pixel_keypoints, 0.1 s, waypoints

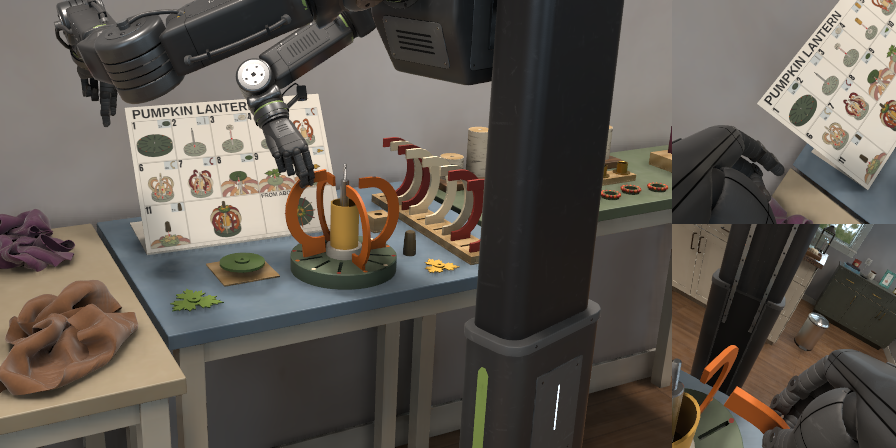R -57 -80 1599, 23 89 39, 37 29 -88, 2, tips 13 32 105, 20 46 106, 5 47 105, -9 36 47, -18 35 43. L -394 -190 1536, -1 94 35, 10 35 -93, 45, tips 13 0 104, 13 -79 105, 6 -37 62, -8 -34 55, -18 -32 50. Base. Camera 1472, 1 -94 -35

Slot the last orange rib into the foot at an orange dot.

R449344503464434501467437504t500513496i499495498m500494497r500500500l501499501 L269232500272343502277330499t500500500i500500500m500500500r500499499l500500499 B499500500
